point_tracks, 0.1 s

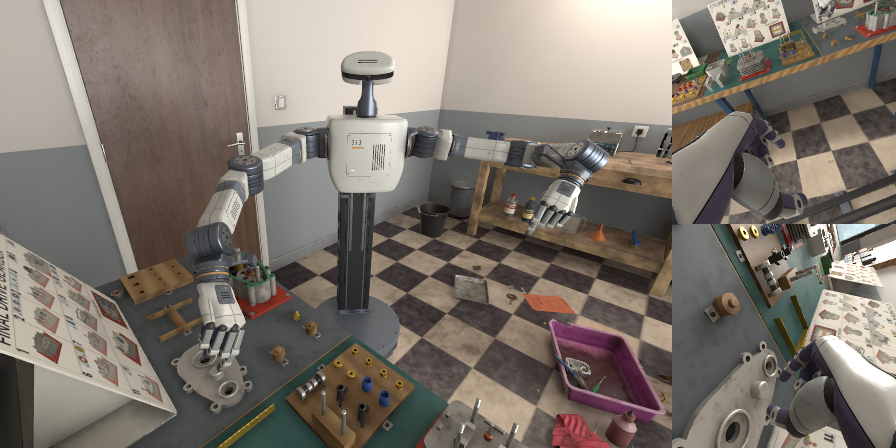R -227 251 595, -32 95 3, 76 27 -59, 18, tips 14 24 124, 15 69 125, 6 44 74, -10 40 66, -21 39 60. L 532 6 861, -27 79 55, 57 -33 75, 41, tips 15 -8 124, 15 -85 126, 7 -44 74, -10 -40 66, -22 -39 60. Base. Camera 1379, 1 -91 -41
0: (233.6, 296.5, 0.592)
1: (208.9, 351.4, 0.607)
2: (219.6, 361.9, 0.584)
3: (0.014, 0.024, 0.124)
4: (0.015, 0.069, 0.125)
5: (0.006, 0.044, 0.074)
6: (-0.010, 0.040, 0.066)
7: (-0.021, 0.039, 0.060)
10: (559.3, 187.3, 0.796)
11: (531.6, 221.4, 0.884)
12: (529.3, 228.9, 0.838)
13: (0.015, -0.008, 0.124)
14: (0.015, -0.085, 0.126)
15: (0.007, -0.044, 0.074)
16: (-0.010, -0.040, 0.066)
17: (-0.022, -0.039, 0.060)
base: (0.000, 0.000, 0.000)

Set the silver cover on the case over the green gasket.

0: (234.6, 303.8, 0.599)
1: (210.2, 358.0, 0.613)
2: (221.0, 368.5, 0.591)
3: (0.015, 0.024, 0.124)
5: (0.006, 0.044, 0.075)
6: (-0.010, 0.040, 0.065)
10: (559.3, 187.3, 0.796)
11: (531.6, 221.5, 0.884)
12: (529.2, 228.9, 0.838)
13: (0.015, -0.009, 0.124)
15: (0.007, -0.044, 0.075)
17: (-0.021, -0.039, 0.060)
base: (0.000, 0.000, -0.001)
